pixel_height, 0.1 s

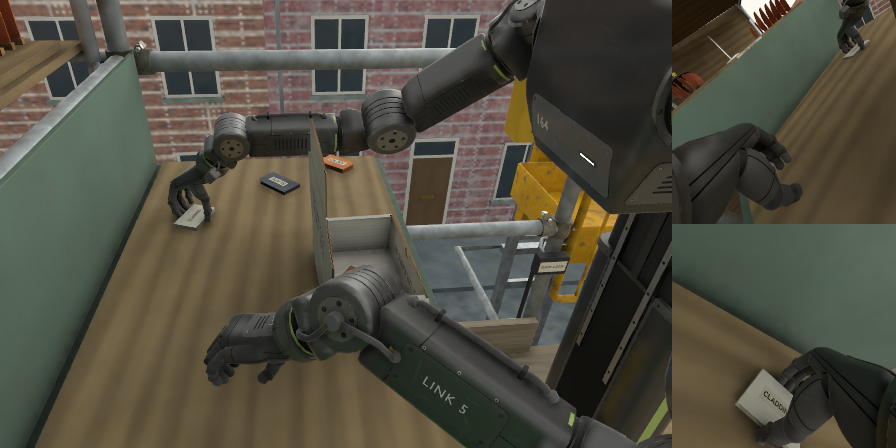R -292 529 823, -4 100 -4, -97 -3 22, 47, tips 12 1 104, 18 61 105, 4 60 105, -11 60 102, -23 55 92. L -99 461 376, -20 98 6, 93 21 -29, 26, tips 13 -20 104, 18 -59 105, 3 -59 105, -10 -59 102, -23 -61 91. Base. Camera 559, 1 56 83, 100 -1 0

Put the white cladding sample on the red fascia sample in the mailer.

R189213031500500500484t501515500i500494499m500496499r500499500l500501500 L247368097500500500499t500500500i500500500m500501500l500501500 B500500500
